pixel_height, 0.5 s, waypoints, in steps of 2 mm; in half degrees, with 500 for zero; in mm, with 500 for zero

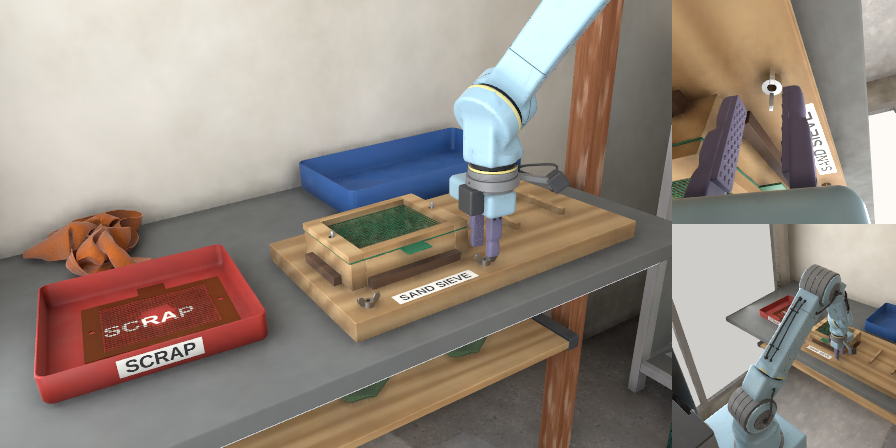R 191 368 732, 1 100 0, 35 -1 -94, 27. Camera 1230, -3 40 92, 100 7 0

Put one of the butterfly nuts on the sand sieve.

R488256422500499501495
